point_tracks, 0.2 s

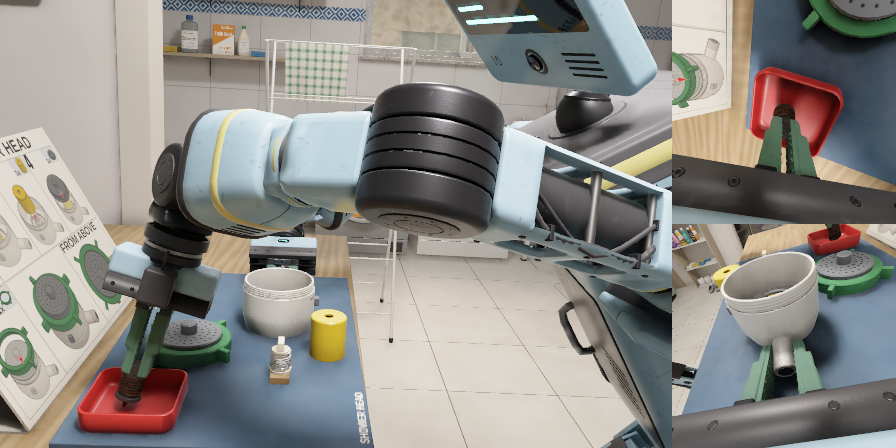R -88 115 996, 1 64 -77, -100 -4 -5, 21. L -216 152 691, -31 95 7, 95 31 9, 7. Base. Camera 1254, 6 -96 -26
0: (283.0, 245.3, 1.088)
1: (292.5, 296.7, 0.997)
2: (266.2, 295.8, 0.995)
10: (169.6, 258.1, 0.683)
11: (149.2, 365.1, 0.692)
12: (125.4, 358.1, 0.690)
base: (0.000, 0.000, 0.000)

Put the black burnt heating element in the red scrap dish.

0: (283.1, 245.1, 1.088)
1: (285.6, 296.3, 0.997)
2: (272.9, 295.8, 0.996)
10: (169.5, 258.4, 0.682)
11: (158.5, 368.0, 0.693)
12: (115.8, 355.5, 0.689)
